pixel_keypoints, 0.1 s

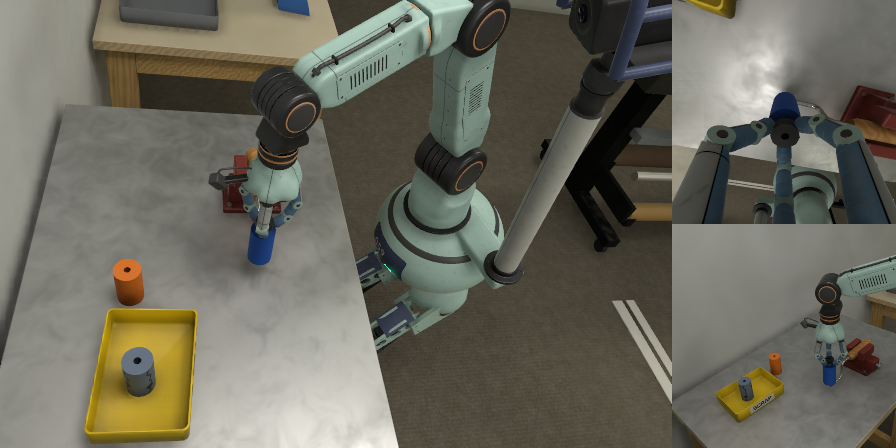R -120 -3 910, -20 65 73, 12 -72 68, 25, tips 0 -20 146, 20 11 146, -16 9 146. Base. Camera 828, 20 -65 -73

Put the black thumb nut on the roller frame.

R438421500424504506435490494t500511496i487494494m512491493 B500500500
